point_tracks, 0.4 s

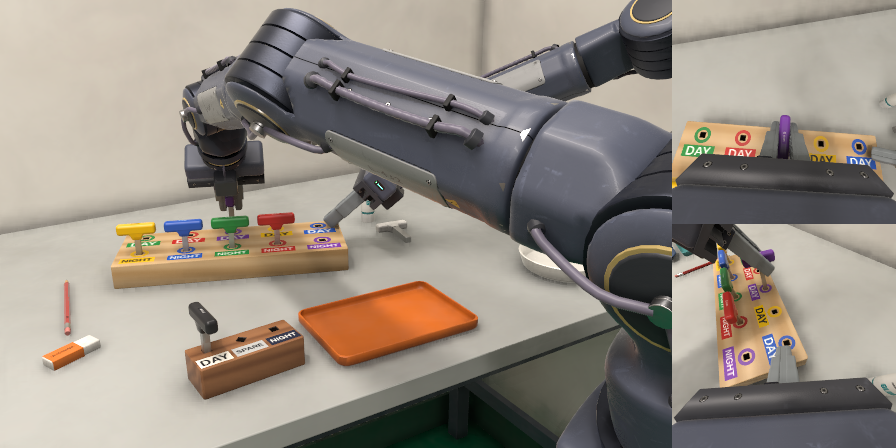R -5 -10 1029, -71 62 33, 14 -34 93, 0. L -167 -36 1020, -6 54 84, 99 -7 11, 13. Camera 387, -3 -94 -34
0: (387.7, 168.6, 0.989)
1: (331.2, 219.1, 1.020)
2: (333.1, 215.0, 1.039)
10: (222.8, 152.9, 0.919)
11: (240.1, 199.8, 1.021)
12: (219.1, 201.2, 1.018)

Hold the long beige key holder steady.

0: (387.6, 171.8, 0.990)
1: (331.8, 222.9, 1.021)
2: (333.5, 218.7, 1.039)
10: (223.3, 160.8, 0.923)
11: (236.4, 207.0, 1.025)
12: (223.7, 207.9, 1.023)
